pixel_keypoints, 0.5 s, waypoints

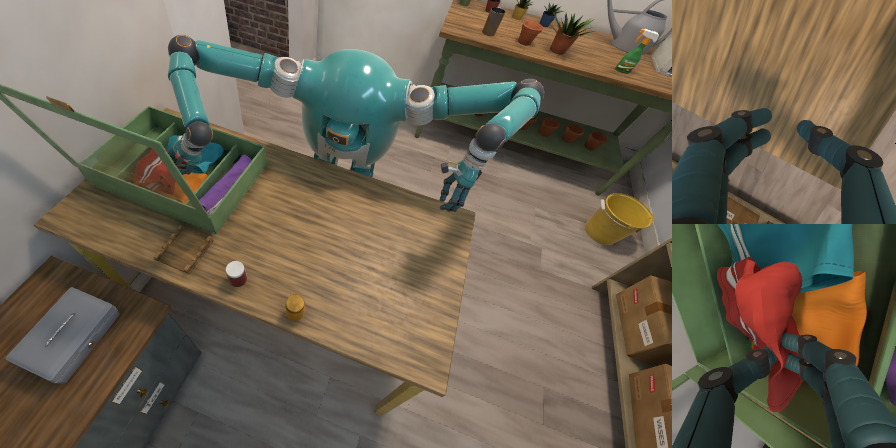R -542 -198 1188, -60 28 75, 71 61 35, 0, tips 0 -11 145, 12 4 147, -12 5 146. L 338 -68 1067, -30 68 67, -4 -71 71, 25, tips 0 22 146, 12 -20 147, -12 -21 146. Base. Camera 1021, 9 -57 -81

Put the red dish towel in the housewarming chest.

R361400513347419512352425512t500521489i500483491m500483491 L629420500606458503610475497t500500500i500499500m500499500 B500500500
